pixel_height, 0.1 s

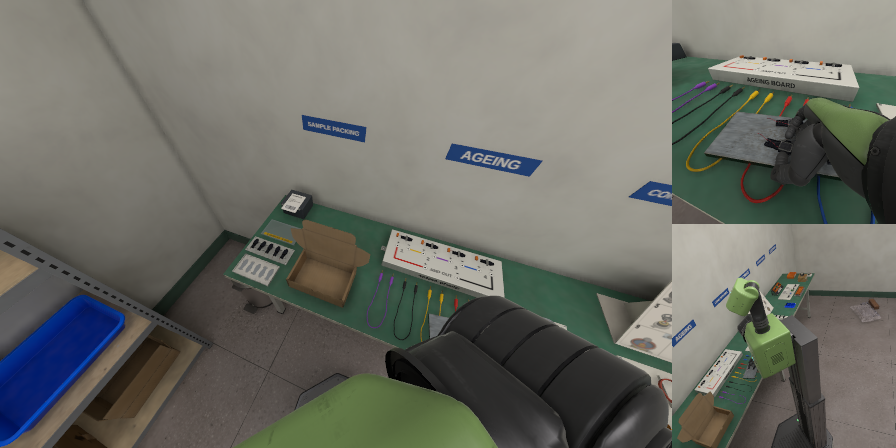R 440 850 177, -52 83 19, 31 -2 95, 14, tips 18 27 106, 18 68 108, 7 44 68, -10 41 61. Base. Camera 857, 0 77 64, 100 0 0

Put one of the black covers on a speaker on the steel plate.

R466340023498496504501t500500500i500499500m500500500r500500500 B500500500
